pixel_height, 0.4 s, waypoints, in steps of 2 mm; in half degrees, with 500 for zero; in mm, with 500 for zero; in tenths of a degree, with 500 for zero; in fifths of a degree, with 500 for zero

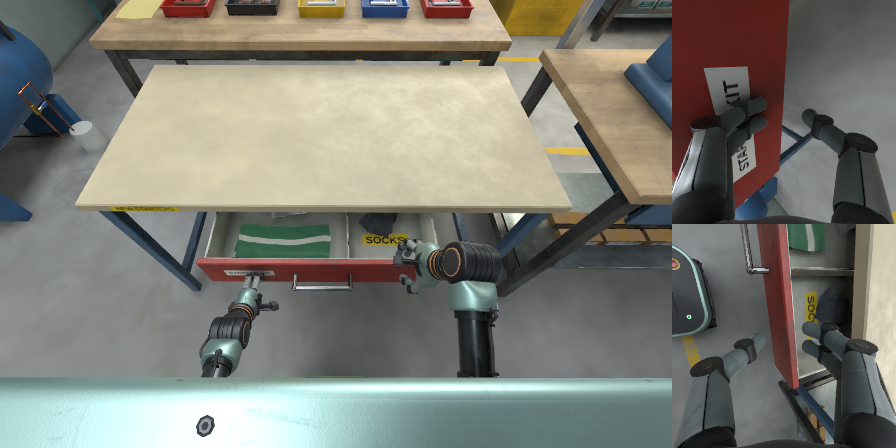R 163 660 296, -24 89 39, 5 -39 92, 40, tips 0 -30 146, 12 28 147, -12 28 147. L -227 846 306, 1 72 69, 0 69 -72, 39, tips 0 29 145, 12 -27 147, -12 -27 147. Base. Head 0 58. Camera 1509, 0 85 53, 100 0 0

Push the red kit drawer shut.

R403264424500500500501t500499500i500500500m500500500 L262254333506500500504t500500500i500497500m500496501 B500500500
